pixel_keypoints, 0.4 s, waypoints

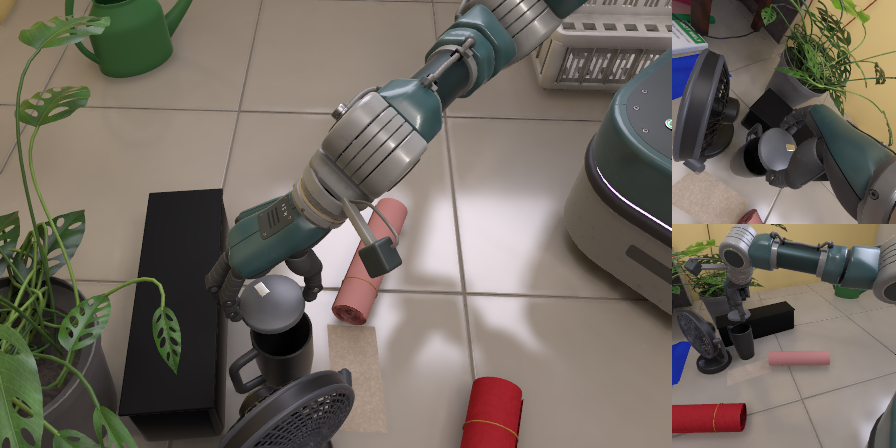R -69 81 659, -2 63 78, -98 15 -15, 66, tips 15 7 124, 24 87 126, 6 88 125, -10 43 56, -22 42 51. Camera 743, 0 -62 -78

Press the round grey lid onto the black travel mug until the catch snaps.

R433517493473610492408627495t501515500i499493500m500494499r500499500l501500500
